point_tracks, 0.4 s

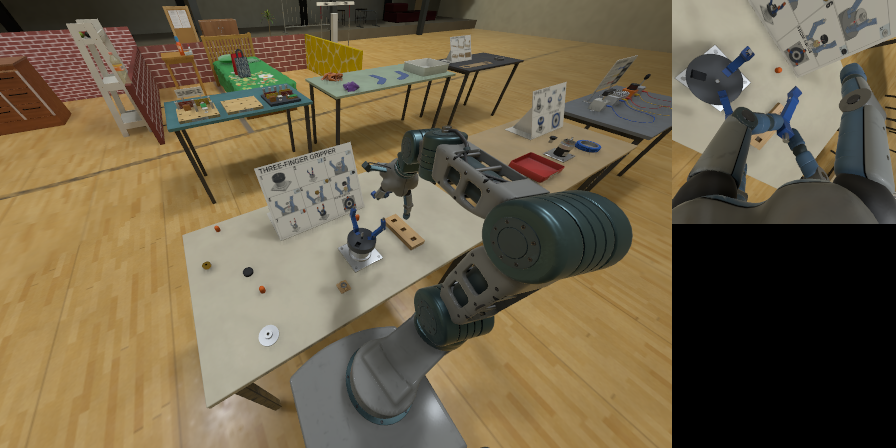R 168 -105 731, -6 23 97, 81 -55 18, 10, tips 0 -14 157, 100 0 155, 0 15 157, -99 0 155. Base. Head -24 47. Camera 724, 0 -69 -73
0: (399.0, 174.5, 0.614)
1: (382.9, 193.2, 0.728)
2: (390.1, 188.3, 0.734)
3: (0.000, -0.014, 0.157)
4: (0.100, 0.000, 0.155)
5: (0.000, 0.015, 0.157)
6: (-0.099, 0.000, 0.155)
base: (0.000, 0.000, 0.000)
head: (-0.412, 0.812)

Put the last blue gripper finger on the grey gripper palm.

0: (383.5, 175.3, 0.571)
1: (368.5, 198.7, 0.679)
2: (375.0, 199.0, 0.681)
3: (0.000, -0.004, 0.151)
5: (0.000, -0.003, 0.147)
6: (-0.098, 0.000, 0.155)
